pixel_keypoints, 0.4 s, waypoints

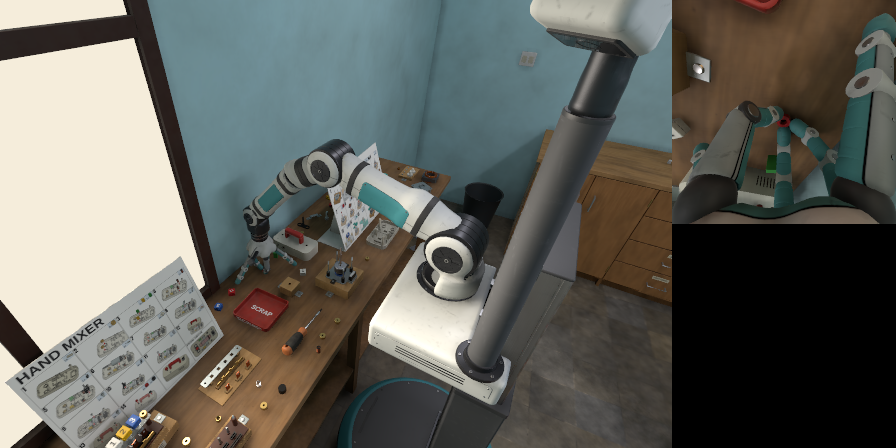R -267 165 1343, -2 80 60, -45 -54 71, 15, tips 0 -15 146, 107 -35 134, 9 13 146, -10 13 146, -107 -34 135. Base. Camera 958, 2 -80 -60

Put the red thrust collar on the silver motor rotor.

R423522490428562494427556488t500502499i501500499m499499499r501498499l500500500 B500500500
